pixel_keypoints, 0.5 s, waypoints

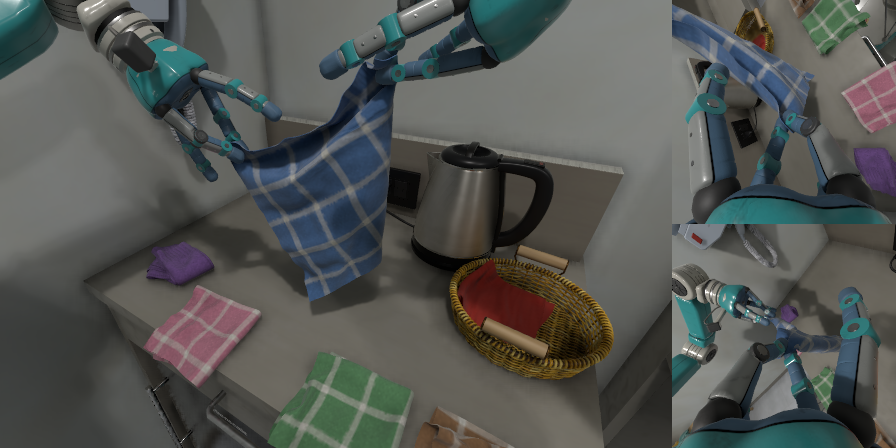R 46 -139 275, -68 16 72, 38 91 15, 0, tips 0 -2 124, 75 0 122, 0 6 127, -75 0 122. L -117 -91 380, 65 67 35, -33 67 -67, 0, tips 0 8 126, 75 0 122, 0 0 125, -75 0 122. Base. Head 17 32. Camera 507, 0 -85 -52

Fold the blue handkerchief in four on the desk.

R715158534551273518555306503t500518487i500500500m500468479r499500500 L315230473391380502401368501t500478486i501500500m500526483r500500500 B500500500
